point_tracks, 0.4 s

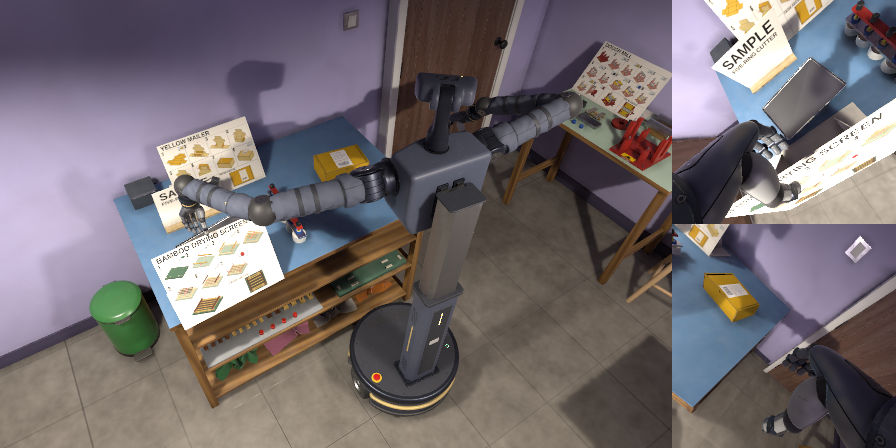R 502 -380 2069, 0 67 74, -64 -57 52, 80, tips 15 -1 125, 21 94 125, 4 95 125, -13 95 122, -28 95 107. L -475 22 1735, 28 89 36, 48 19 -85, 50, tips 15 -14 124, 21 -79 125, 4 -79 125, -13 -79 122, -27 -82 109. Base. Camera 2397, 0 -67 -74
0: (457.0, 111.0, 1.980)
1: (460.8, 140.2, 2.043)
2: (443.0, 129.1, 2.095)
3: (0.015, -0.001, 0.125)
4: (0.021, 0.094, 0.125)
5: (0.004, 0.095, 0.125)
6: (-0.013, 0.095, 0.122)
7: (-0.028, 0.095, 0.107)
10: (190.3, 198.9, 1.692)
11: (205.6, 231.2, 1.705)
12: (200.8, 227.3, 1.765)
13: (0.015, -0.014, 0.124)
14: (0.021, -0.079, 0.125)
15: (0.004, -0.079, 0.125)
16: (-0.013, -0.079, 0.122)
17: (-0.027, -0.082, 0.109)
base: (0.000, 0.000, 0.000)

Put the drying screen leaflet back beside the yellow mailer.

0: (457.2, 111.0, 1.980)
1: (461.0, 140.2, 2.043)
2: (443.2, 129.1, 2.095)
3: (0.015, 0.000, 0.124)
10: (195.5, 210.4, 1.708)
11: (210.6, 242.3, 1.722)
12: (205.6, 238.0, 1.781)
16: (-0.013, -0.080, 0.122)
